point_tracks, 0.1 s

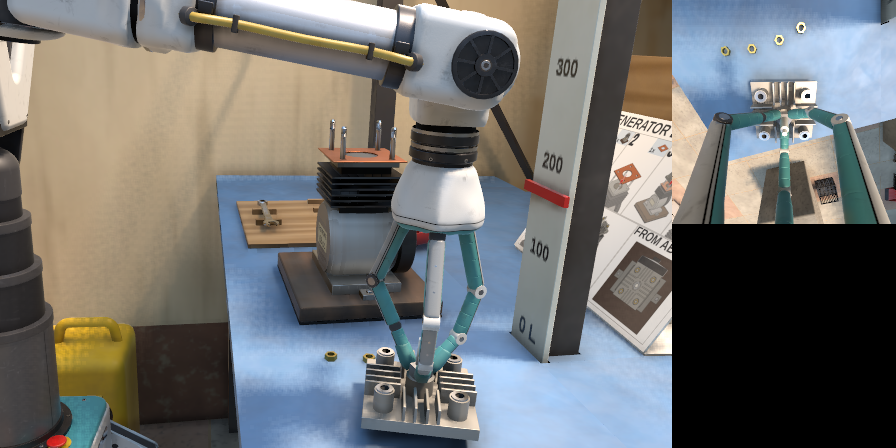R 84 138 608, -5 96 29, 81 21 -55, 13, tips 0 -12 198, 11 6 198, -12 8 198. Camera 1121, 5 -96 -29
0: (432.0, 247.9, 0.574)
1: (405.5, 357.4, 0.618)
2: (435.2, 368.6, 0.599)
3: (0.000, -0.012, 0.198)
4: (0.011, 0.006, 0.198)
5: (-0.012, 0.008, 0.198)

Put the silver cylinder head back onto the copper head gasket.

0: (432.9, 242.6, 0.572)
1: (391.1, 347.2, 0.625)
2: (452.5, 370.1, 0.588)
3: (0.000, 0.021, 0.183)
4: (-0.030, -0.018, 0.173)
5: (0.031, -0.017, 0.173)
